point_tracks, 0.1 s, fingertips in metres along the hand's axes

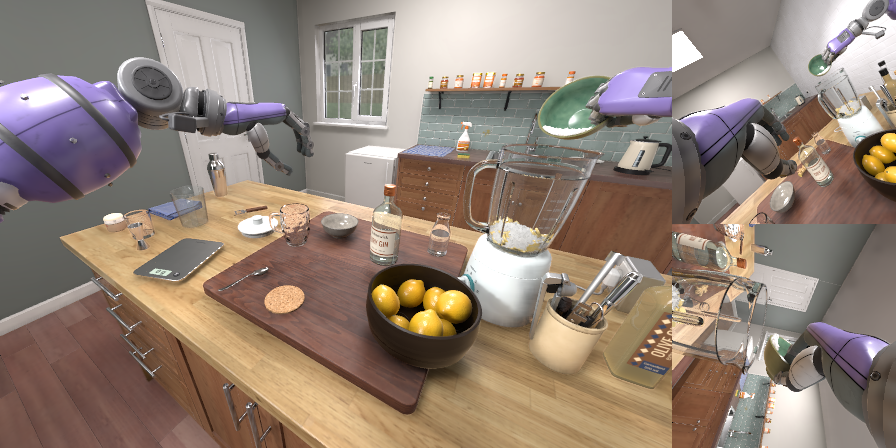R 473 -181 451, 49 -4 87, -79 -44 43, 0, tips 17 39 124, 20 54 126, 4 52 125, -12 56 122. L -72 -119 473, 47 61 64, -69 71 -16, 34, tips 15 -22 124, 21 -71 125, 4 -71 125, -12 -72 122. Head 2 26. Camera 478, 0 -90 -44
0: (644.7, 91.4, 0.347)
1: (614.4, 120.4, 0.447)
2: (600.2, 117.3, 0.455)
3 thumb: (0.017, 0.039, 0.124)
4 index: (0.020, 0.054, 0.126)
5 middle: (0.004, 0.052, 0.125)
6 ring: (-0.012, 0.056, 0.122)
10: (250.7, 97.8, 0.396)
11: (284.8, 167.9, 0.469)
12: (305.9, 148.3, 0.477)
13 thumb: (0.015, -0.022, 0.124)
14 index: (0.021, -0.071, 0.125)
15 middle: (0.004, -0.071, 0.125)
16 ring: (-0.012, -0.072, 0.122)
head: (0.035, 0.455)

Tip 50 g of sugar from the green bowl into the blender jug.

0: (653.1, 78.7, 0.345)
1: (614.1, 120.1, 0.449)
2: (600.6, 116.0, 0.457)
3 thumb: (0.020, 0.074, 0.106)
4 index: (0.020, 0.032, 0.115)
5 middle: (0.005, 0.043, 0.120)
6 ring: (-0.012, 0.052, 0.120)
10: (250.4, 97.6, 0.396)
11: (284.6, 167.8, 0.469)
12: (305.7, 148.1, 0.477)
13 thumb: (0.015, -0.023, 0.124)
16 ring: (-0.012, -0.071, 0.122)
head: (0.033, 0.455)
